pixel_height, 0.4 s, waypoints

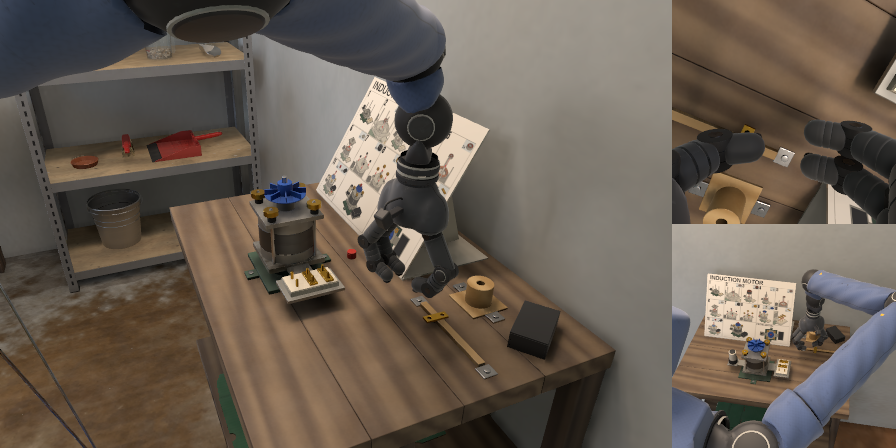R 110 473 693, -3 100 1, -71 -3 71, 29, tips 0 -27 159, 15 25 160, -15 25 160. Base. Camera 542, 0 47 88, 100 0 0

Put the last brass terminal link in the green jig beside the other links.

R439298047498548497499t500500500i500500500m500500500 B500500500
